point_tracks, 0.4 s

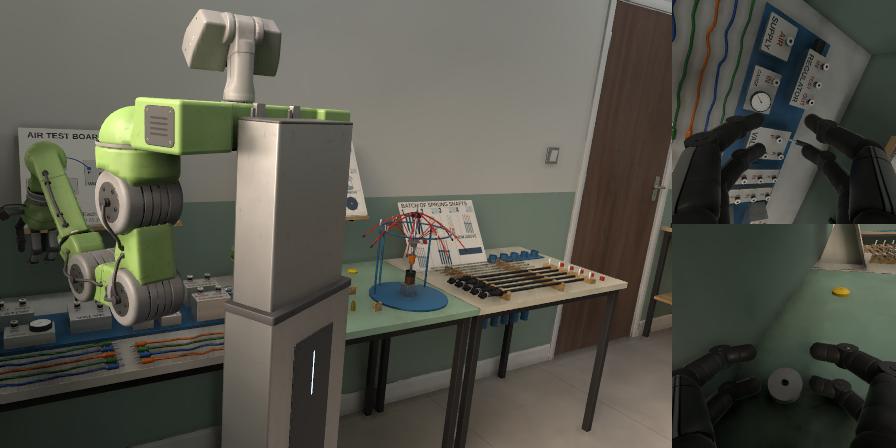R -179 172 1999, 57 26 78, 76 19 -62, 47, tips 18 -32 131, 18 31 130, -18 32 130, -18 -31 130. L -724 69 1253, -35 83 44, -68 -55 49, 40, tips 18 28 147, 18 -28 146, -18 -28 147, -18 28 146. Base. Camera 639, 7 -97 -22
0: (267.3, 261.8, 1.905)
1: (282.2, 265.8, 2.019)
2: (294.6, 270.2, 1.978)
3: (0.018, -0.032, 0.131)
4: (0.018, 0.031, 0.130)
5: (-0.018, 0.032, 0.130)
6: (-0.018, -0.031, 0.130)
10: (38.8, 209.7, 1.201)
11: (28.7, 244.6, 1.268)
12: (38.6, 258.9, 1.238)
13: (0.018, 0.028, 0.147)
14: (0.018, -0.028, 0.146)
15: (-0.018, -0.028, 0.147)
16: (-0.018, 0.028, 0.146)
base: (0.000, 0.000, 0.000)

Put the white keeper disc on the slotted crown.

0: (267.3, 262.1, 1.905)
1: (283.3, 266.5, 2.016)
2: (293.5, 270.1, 1.982)
3: (0.018, -0.026, 0.129)
4: (0.018, 0.023, 0.129)
5: (-0.018, 0.023, 0.129)
6: (-0.018, -0.023, 0.129)
10: (39.0, 209.7, 1.201)
11: (28.8, 244.6, 1.268)
12: (38.7, 258.9, 1.238)
